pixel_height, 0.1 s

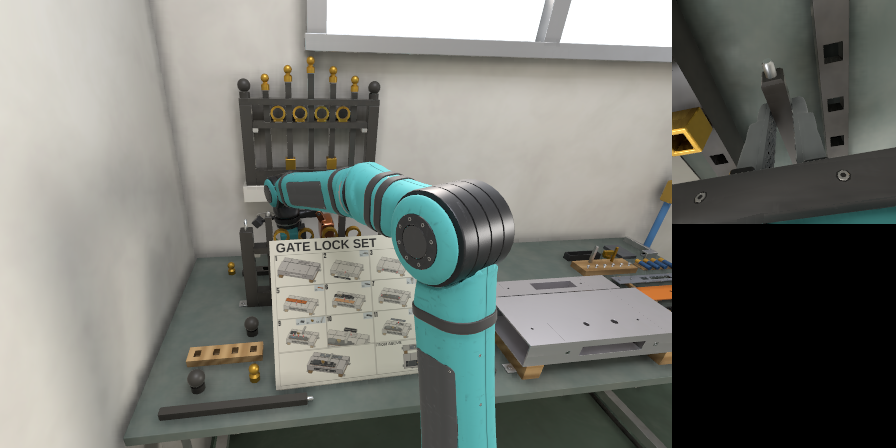R -108 545 850, 9 100 2, -16 0 99, 16. Base. Camera 615, 1 44 90, 100 -3 0

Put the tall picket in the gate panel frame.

R300242132503500480499
